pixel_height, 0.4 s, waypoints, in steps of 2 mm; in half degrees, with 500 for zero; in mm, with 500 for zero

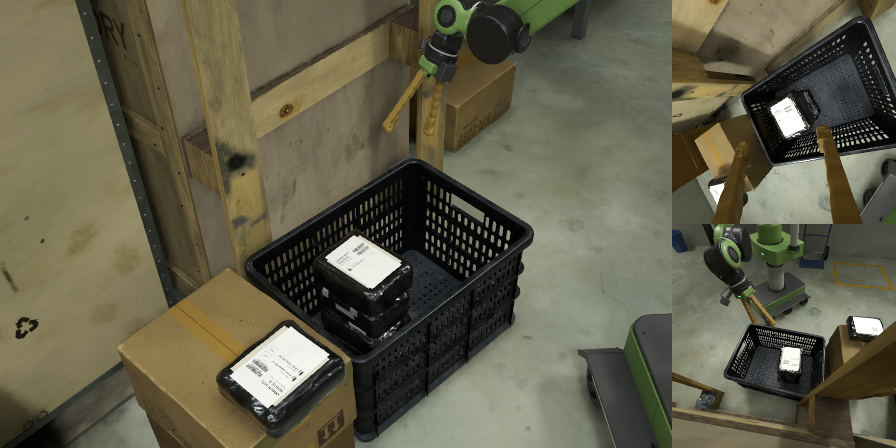R 101 976 1355, -39 91 -18, 80 42 42, 96. Camera 1614, -4 68 74, 100 6 0

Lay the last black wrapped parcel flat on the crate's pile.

R364166314491485514500
